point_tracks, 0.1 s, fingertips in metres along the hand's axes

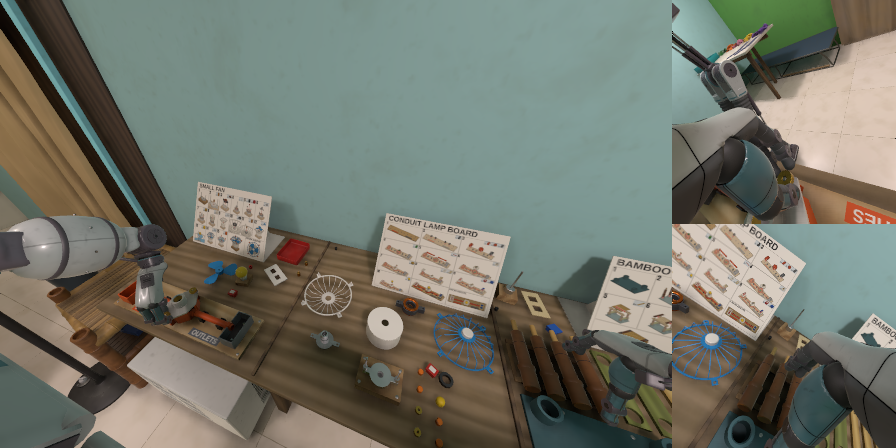R 557 336 491, -2 84 54, 34 -50 80, 119, tips 21 -14 152, 30 130 154, 6 130 154. L -564 293 736, 0 80 61, -41 -55 72, 21, tips 26 -38 153, 35 -79 155, 8 -79 154. Base. Camera 1553, 0 -80 -60
0: (628.8, 346.3, 0.426)
1: (609.2, 413.5, 0.436)
2: (572.9, 346.3, 0.546)
3 thumb: (0.021, -0.014, 0.152)
4 index: (0.030, 0.130, 0.154)
5 middle: (0.006, 0.130, 0.154)
10: (144.8, 289.5, 0.663)
11: (164.2, 306.9, 0.751)
12: (162.5, 317.4, 0.721)
13 thumb: (0.026, -0.038, 0.153)
14 index: (0.035, -0.079, 0.155)
15 middle: (0.008, -0.079, 0.154)
base: (0.000, 0.000, 0.000)

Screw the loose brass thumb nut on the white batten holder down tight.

0: (628.7, 346.2, 0.426)
1: (609.2, 413.5, 0.436)
2: (572.8, 346.3, 0.546)
5 middle: (0.006, 0.130, 0.155)
10: (144.8, 289.6, 0.664)
11: (164.5, 305.4, 0.756)
12: (162.2, 319.1, 0.717)
13 thumb: (0.020, -0.030, 0.154)
14 index: (0.034, -0.084, 0.155)
15 middle: (0.009, -0.084, 0.154)
